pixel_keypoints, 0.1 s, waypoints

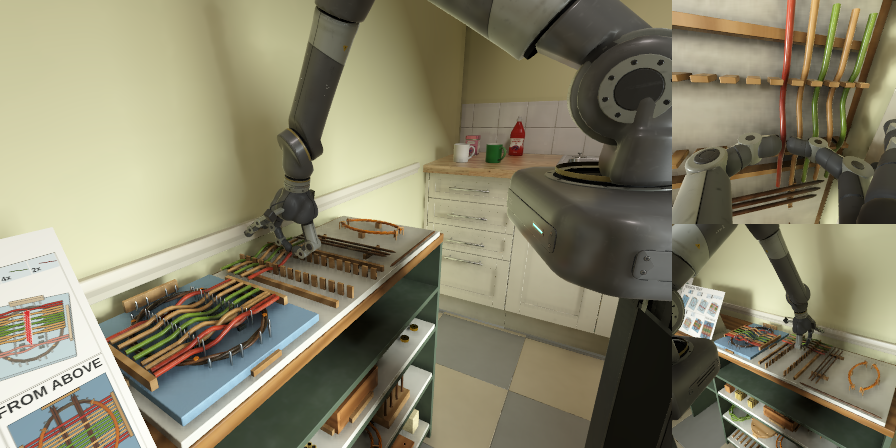R -112 68 914, -12 87 48, -81 -37 45, 5, tips 0 -15 158, 30 124 157, 0 13 160, -30 125 157. Base. Camera 390, -4 -95 -31

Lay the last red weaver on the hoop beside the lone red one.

R458480502458544504453540500t500500500i500500500m500500500r500500500
